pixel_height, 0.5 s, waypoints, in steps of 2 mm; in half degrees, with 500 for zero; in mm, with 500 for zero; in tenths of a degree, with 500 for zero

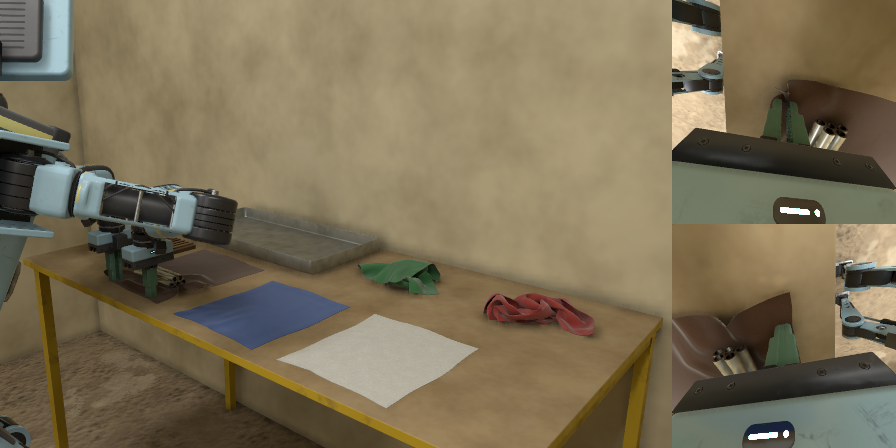R -440 553 1431, 1 100 0, -65 1 -76, 0. L -565 553 1552, 0 100 -1, 64 1 76, 9. Base. Camera 1366, 0 26 97, 100 -1 0

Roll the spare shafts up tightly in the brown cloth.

R152288410500500501523 L115274406500500500498 B500500500
